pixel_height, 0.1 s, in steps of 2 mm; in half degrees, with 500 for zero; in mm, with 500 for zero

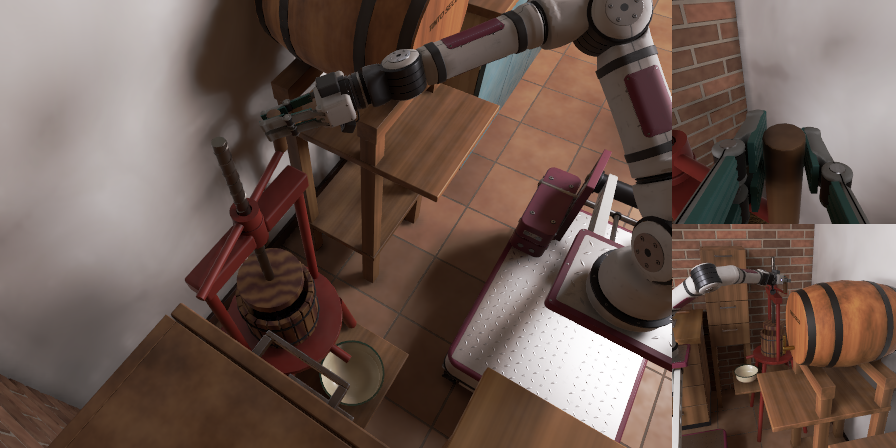R -149 622 625, -96 23 -17, -18 0 98, 25. Camera 1785, -5 84 54, 100 6 0

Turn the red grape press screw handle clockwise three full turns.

R287124582501503499496
